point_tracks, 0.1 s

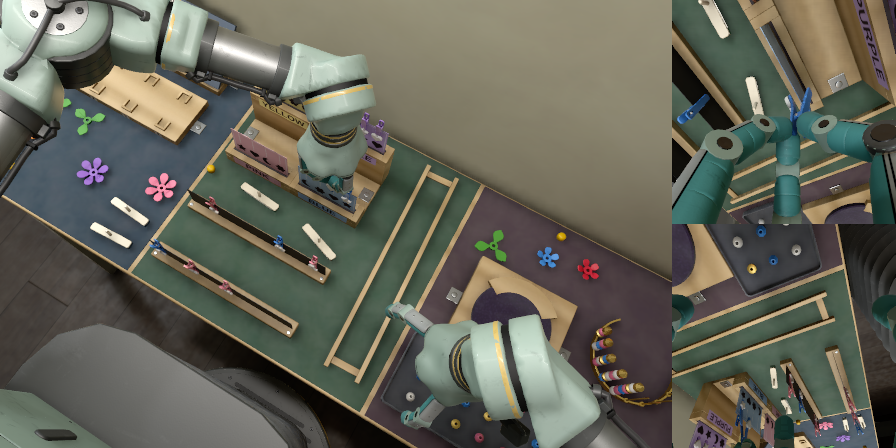R 120 173 685, -14 22 97, -98 9 -16, 135, tips 0 -76 146, 65 37 147, -65 38 146. L -9 -70 827, -4 35 94, 48 -82 32, 3, tips 0 19 144, 4 2 146, -5 1 145. Base. Camera 897, 3 -36 -93
0: (464.1, 362.0, 0.570)
1: (485.9, 351.3, 0.698)
2: (369.8, 367.4, 0.673)
3: (0.000, -0.076, 0.146)
4: (0.065, 0.037, 0.147)
5: (-0.065, 0.038, 0.146)
10: (331.8, 139.1, 0.715)
11: (332.8, 171.7, 0.831)
12: (325.5, 183.6, 0.823)
13: (0.000, 0.019, 0.144)
14: (0.004, 0.002, 0.146)
15: (-0.005, 0.001, 0.145)
base: (0.000, 0.000, 0.000)

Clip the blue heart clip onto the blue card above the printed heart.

0: (463.9, 361.9, 0.570)
1: (486.0, 351.2, 0.698)
2: (369.5, 367.4, 0.673)
5: (-0.066, 0.038, 0.146)
10: (332.0, 145.8, 0.734)
11: (336.5, 170.9, 0.854)
12: (322.3, 194.3, 0.839)
13: (0.000, -0.002, 0.133)
14: (-0.028, 0.016, 0.116)
15: (0.026, 0.015, 0.117)
